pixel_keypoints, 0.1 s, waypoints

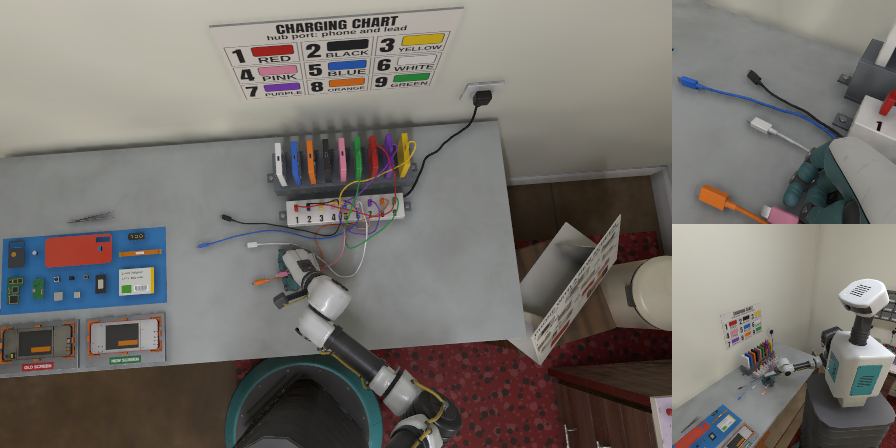R -132 125 1268, -41 33 85, -26 -94 24, 7, tips 17 31 106, 18 63 107, 6 43 74, -10 40 66, -21 39 60. Base. Camera 2091, -1 -17 -99

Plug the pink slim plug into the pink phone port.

R462541503446569502444553502t500500500i500500500m500500500r500500499l500500500 B500500500
